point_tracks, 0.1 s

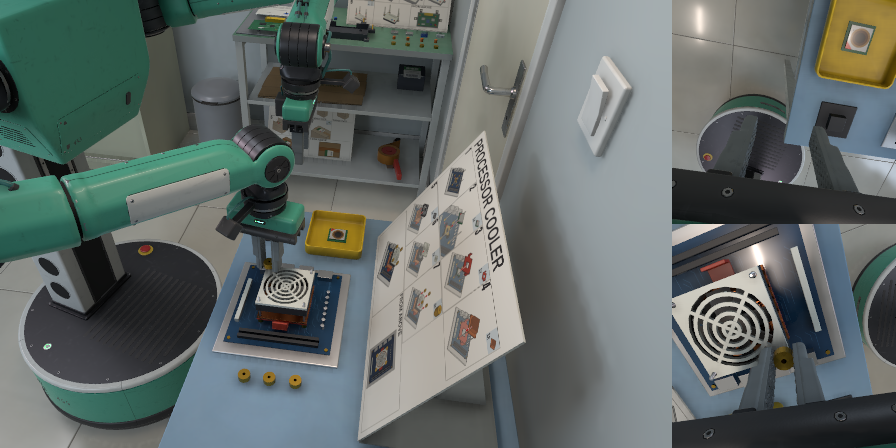R -112 63 831, -4 76 65, -96 -21 19, 17. L -69 -145 980, -5 76 65, -12 64 -76, 48. Camera 675, 4 -75 -66
0: (264.5, 204.3, 0.753)
1: (278.4, 263.0, 0.828)
2: (257.8, 258.0, 0.835)
10: (299.8, 92.5, 0.903)
11: (296.6, 158.6, 0.954)
12: (302.8, 140.4, 1.006)

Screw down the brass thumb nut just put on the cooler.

0: (264.5, 204.4, 0.753)
1: (273.8, 265.4, 0.823)
2: (263.1, 256.2, 0.839)
10: (299.7, 92.7, 0.903)
11: (296.5, 158.8, 0.955)
12: (302.7, 140.5, 1.007)
